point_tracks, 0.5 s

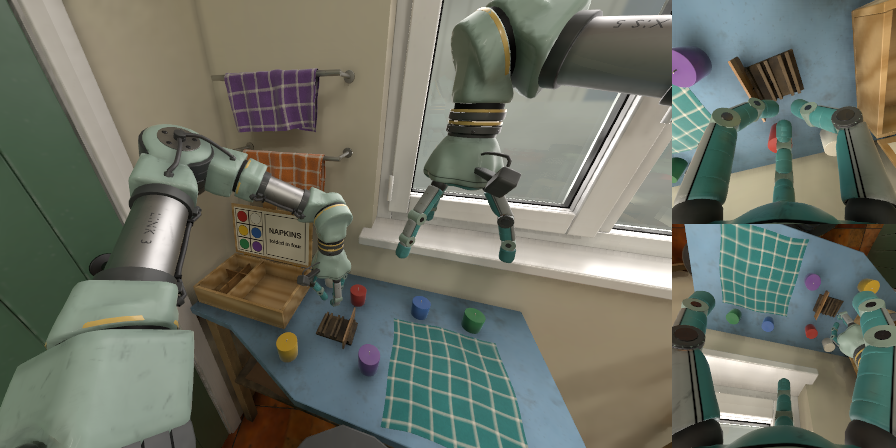R 170 19 352, 0 88 47, -83 -26 50, 142, tips 0 -82 147, 71 41 147, -71 41 147. L -12 189 585, 0 88 47, -99 -8 15, 16, tips 0 17 146, 13 -7 145, -14 -8 146. Base. Head 34 28. Camera 550, 0 -88 -47
0: (463.6, 157.3, 0.296)
1: (505.3, 252.2, 0.312)
2: (393.6, 221.9, 0.392)
3: (0.000, -0.082, 0.147)
4: (0.071, 0.041, 0.147)
5: (-0.071, 0.041, 0.147)
10: (330.0, 258.1, 0.529)
11: (323.7, 294.5, 0.588)
12: (337.2, 296.3, 0.582)
13: (0.000, 0.017, 0.146)
14: (0.013, -0.007, 0.145)
15: (-0.014, -0.008, 0.146)
base: (0.000, 0.000, 0.000)
head: (0.593, 0.486)

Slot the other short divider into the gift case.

0: (463.5, 157.3, 0.295)
1: (505.1, 252.2, 0.311)
2: (393.5, 221.8, 0.392)
10: (350.6, 276.0, 0.519)
11: (341.9, 310.3, 0.580)
12: (356.6, 314.4, 0.569)
13: (0.000, 0.018, 0.147)
14: (0.015, -0.009, 0.147)
15: (-0.015, -0.009, 0.147)
